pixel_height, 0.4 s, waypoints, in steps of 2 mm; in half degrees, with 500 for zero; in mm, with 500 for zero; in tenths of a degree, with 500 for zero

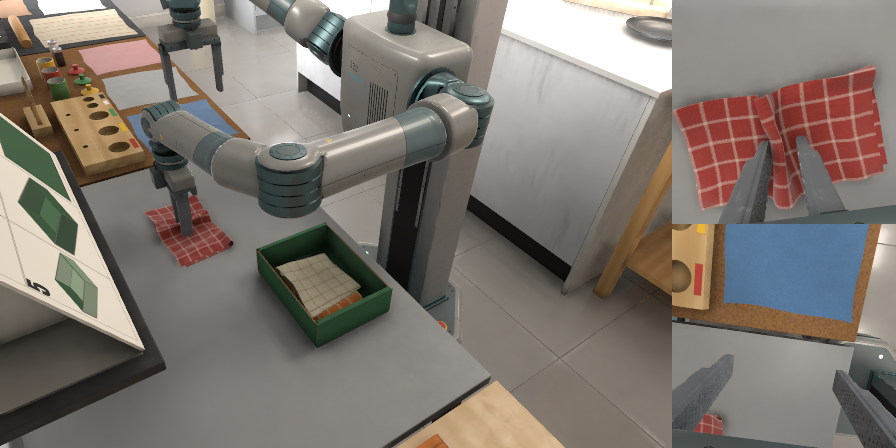R -326 586 1220, 1 100 0, 83 -1 55, 110. L -307 752 891, 0 100 0, 53 0 -85, 28. Base. Camera 1549, 3 64 77, 100 -4 0

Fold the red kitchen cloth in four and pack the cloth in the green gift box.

R196090481 L183225398500499501492 B500500500
